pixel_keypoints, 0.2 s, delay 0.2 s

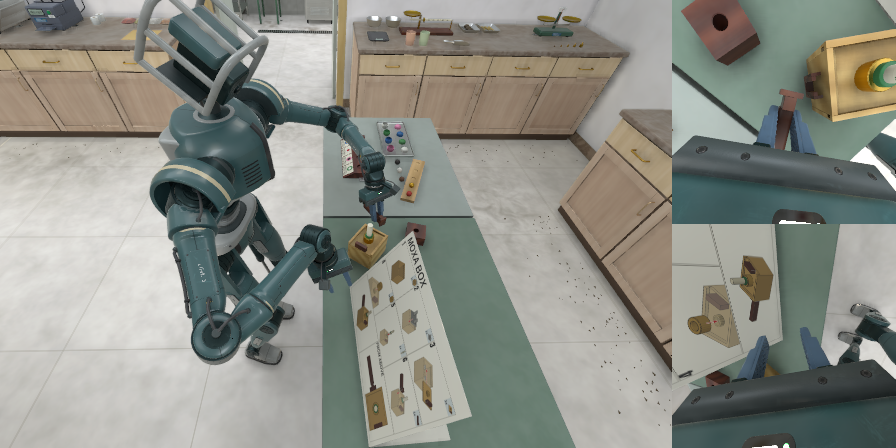R 11 174 906, 29 67 69, -93 36 4, 44. L 148 -26 1138, 13 83 54, -85 37 -37, 18. Base. Camera 894, 2 -67 -74

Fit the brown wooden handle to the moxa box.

R490552500 L544441496540488499547486490 B500500500
